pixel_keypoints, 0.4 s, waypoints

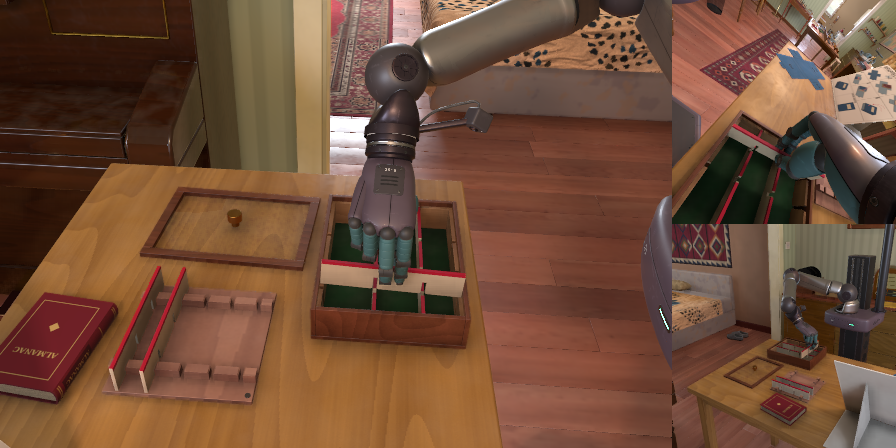R 71 57 794, -1 84 55, -12 54 -83, 0, tips 14 39 124, 23 53 126, 6 54 125, -10 43 56, -22 42 51. Camera 589, 1 -81 -59

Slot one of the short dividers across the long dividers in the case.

R560450505555568505554582505t502516494i499491496m500494497r500499500l500500500
